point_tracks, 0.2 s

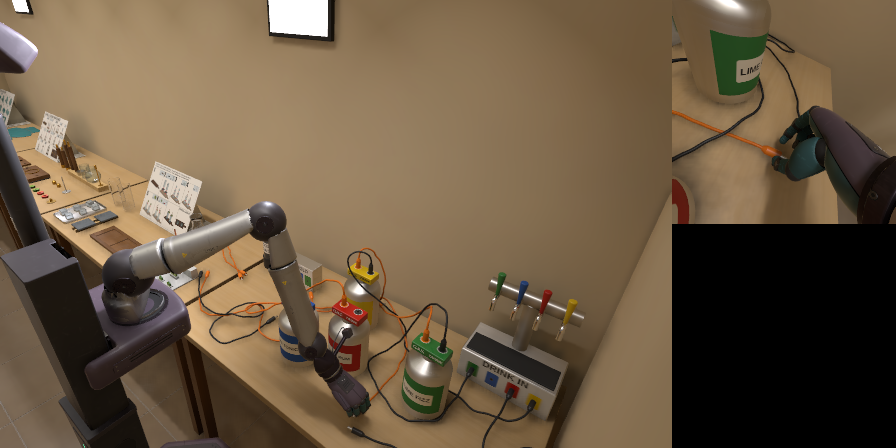R 63 505 1119, 16 75 65, 73 36 -59, 11, tips 15 28 124, 15 65 126, 6 43 74, -10 40 66, -21 39 59. Base. Camera 1809, 1 -87 -49
0: (352.0, 382.2, 1.042)
1: (353.3, 399.7, 1.129)
2: (361.7, 406.5, 1.110)
3: (0.015, 0.028, 0.124)
4: (0.015, 0.065, 0.126)
5: (0.006, 0.043, 0.074)
6: (-0.010, 0.040, 0.066)
7: (-0.021, 0.039, 0.059)
base: (0.000, 0.000, 0.000)

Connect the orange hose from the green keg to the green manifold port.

0: (352.6, 385.2, 1.051)
1: (354.0, 402.4, 1.138)
2: (362.2, 409.4, 1.119)
6: (-0.010, 0.041, 0.066)
